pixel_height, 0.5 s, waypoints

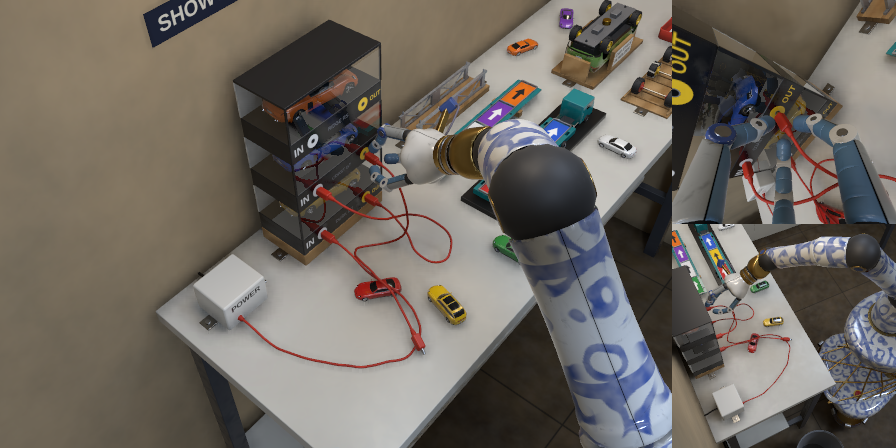R 33 791 878, -63 53 57, 39 85 -35, 25, tips 0 -20 147, 18 10 147, -18 10 147. Base. Camera 955, -4 73 68, 100 6 0

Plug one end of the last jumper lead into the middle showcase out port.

R381158164500500500481t500510500i491494500m509495500 B500500500
